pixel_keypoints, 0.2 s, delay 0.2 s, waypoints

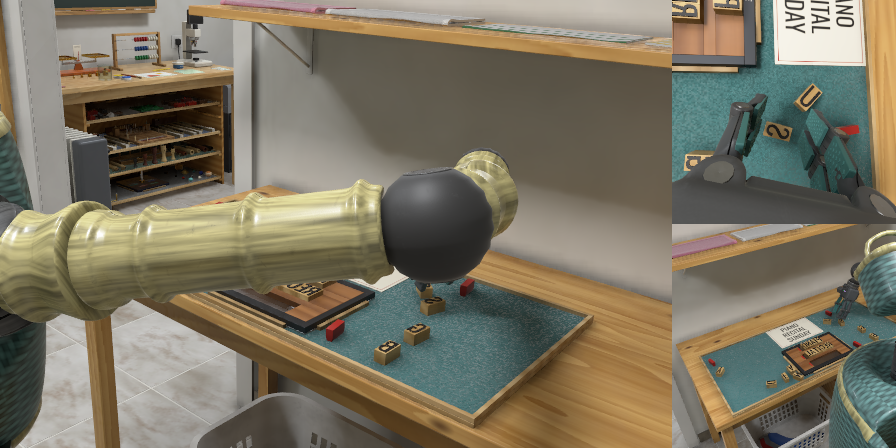R 174 88 1315, -27 73 63, 84 -15 53, 52. Camera 601, 4 -94 -34

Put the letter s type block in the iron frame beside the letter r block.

R617522507578597507608586506
